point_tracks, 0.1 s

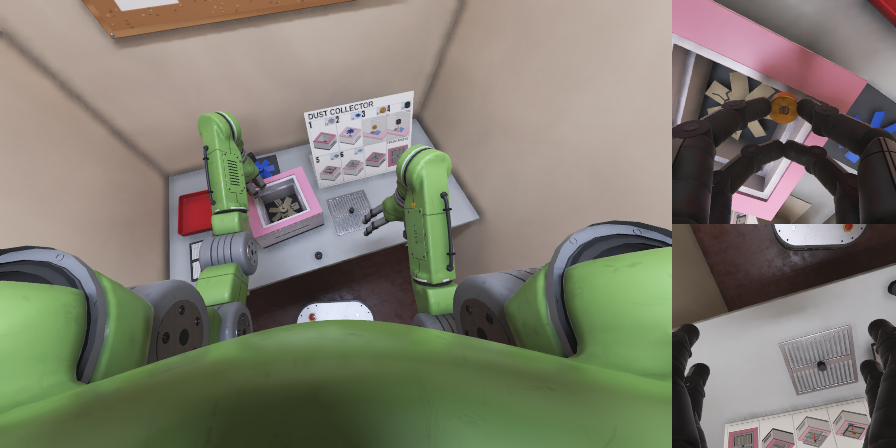R 160 4 643, 0 42 91, -100 4 -2, 126, tips 18 -74 147, 18 74 147, -18 74 147, -18 -74 147. L -281 -123 772, 0 42 91, -74 -61 28, 18, tips 18 17 147, 18 -17 146, -18 -6 142, -18 6 142. Base. Camera 1619, 0 -41 -91
0: (402.3, 203.9, 0.534)
1: (416.1, 223.5, 0.644)
2: (365.5, 225.6, 0.641)
3: (0.018, -0.074, 0.147)
4: (0.018, 0.074, 0.147)
5: (-0.018, 0.074, 0.147)
6: (-0.018, -0.074, 0.147)
10: (240.0, 164.6, 0.663)
11: (249.9, 184.2, 0.778)
12: (256.9, 190.5, 0.767)
13: (0.018, 0.017, 0.147)
14: (0.018, -0.017, 0.146)
15: (-0.018, -0.006, 0.142)
16: (-0.018, 0.006, 0.142)
base: (0.000, 0.000, 0.000)

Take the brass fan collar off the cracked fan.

0: (402.2, 203.9, 0.534)
1: (416.1, 223.4, 0.644)
2: (365.5, 225.6, 0.642)
10: (234.9, 166.9, 0.673)
11: (247.7, 186.6, 0.787)
12: (250.0, 191.5, 0.778)
13: (0.018, 0.003, 0.141)
14: (0.018, 0.002, 0.138)
15: (-0.018, 0.001, 0.139)
16: (-0.018, -0.001, 0.139)
